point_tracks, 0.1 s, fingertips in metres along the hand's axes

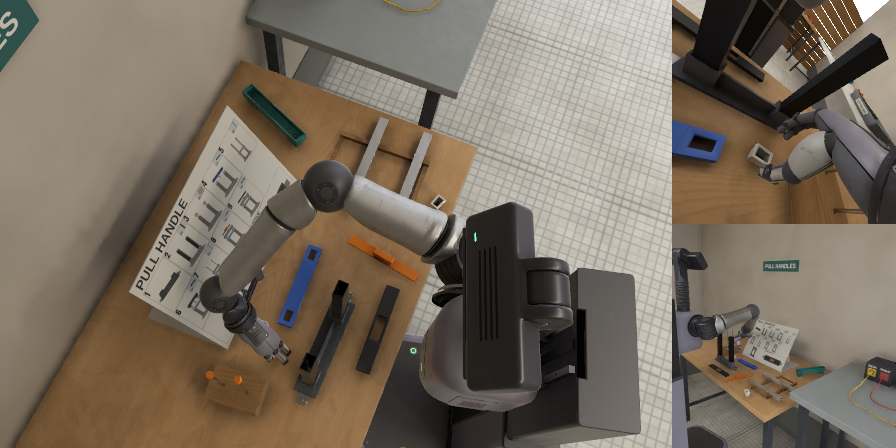R -129 249 1287, 7 37 93, 70 65 -31, 49, tips 12 8 104, 20 69 106, 5 70 105, -8 34 56. Base. Camera 1349, 1 -37 -93
0: (262.5, 331.4, 1.176)
1: (261.9, 331.8, 1.298)
2: (283.9, 355.3, 1.277)
3 thumb: (0.012, 0.008, 0.104)
4 index: (0.020, 0.069, 0.106)
5 middle: (0.005, 0.070, 0.105)
6 ring: (-0.008, 0.034, 0.056)
base: (0.000, 0.000, 0.000)

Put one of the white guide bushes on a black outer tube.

0: (267.2, 331.7, 1.179)
1: (260.6, 333.8, 1.298)
2: (285.6, 354.4, 1.282)
3 thumb: (0.012, 0.009, 0.104)
